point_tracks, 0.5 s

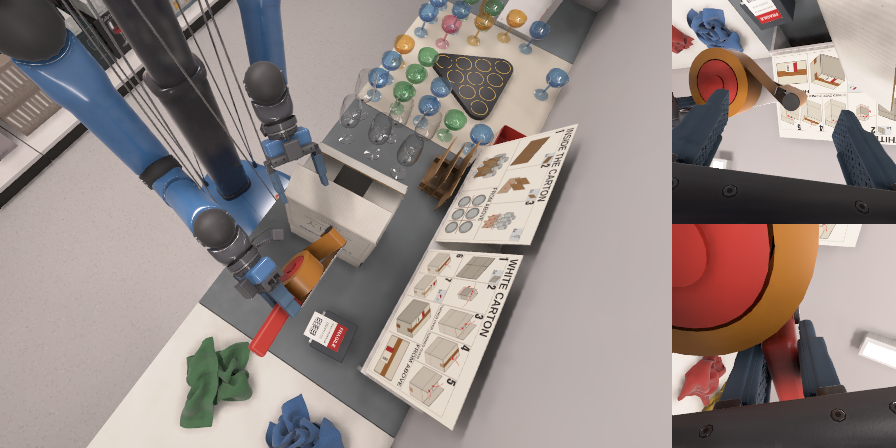R -98 178 662, 60 76 26, 61 -22 -76, 26. L -72 -79 705, 28 83 48, 89 -41 21, 89. Base. Camera 1105, 7 -32 -94
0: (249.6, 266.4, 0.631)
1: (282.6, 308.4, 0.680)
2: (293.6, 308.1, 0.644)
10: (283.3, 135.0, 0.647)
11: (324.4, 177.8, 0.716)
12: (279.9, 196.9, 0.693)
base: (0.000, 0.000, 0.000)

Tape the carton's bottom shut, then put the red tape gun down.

0: (248.7, 265.6, 0.627)
1: (286.1, 307.3, 0.664)
2: (290.9, 306.8, 0.649)
10: (283.0, 134.6, 0.646)
11: (324.1, 177.5, 0.715)
12: (279.6, 196.6, 0.693)
